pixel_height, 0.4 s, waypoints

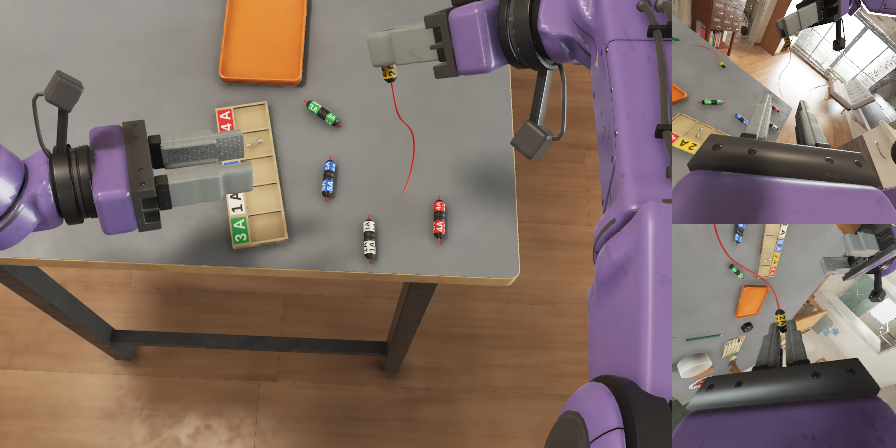R 47 539 375, -73 62 29, -64 -49 -60, 11. L -93 600 294, 96 15 23, 27 -37 -89, 36. Camera 769, 0 93 36, 100 0 0

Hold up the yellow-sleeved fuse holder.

R295107210543492552489 L234160169
